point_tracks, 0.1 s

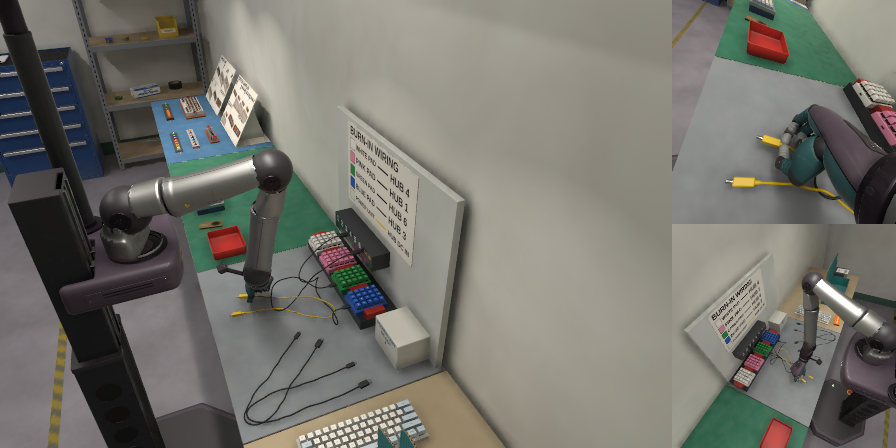R -270 235 1534, -22 81 54, 7 -54 84, 0, tips 17 38 106, 19 52 108, 6 45 62, -10 43 55, -22 42 50. Base. Camera 1838, -2 -84 -54
0: (255.1, 268.3, 1.469)
1: (249.5, 299.1, 1.526)
2: (250.8, 294.9, 1.543)
3: (0.017, 0.038, 0.106)
4: (0.019, 0.052, 0.108)
5: (0.006, 0.045, 0.062)
6: (-0.010, 0.043, 0.055)
7: (-0.022, 0.042, 0.050)
base: (0.000, 0.000, 0.000)

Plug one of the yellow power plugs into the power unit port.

0: (254.7, 264.1, 1.460)
1: (249.0, 295.3, 1.517)
2: (250.4, 291.0, 1.534)
3: (0.019, 0.048, 0.101)
4: (0.021, 0.043, 0.103)
6: (-0.011, 0.043, 0.056)
7: (-0.022, 0.043, 0.050)
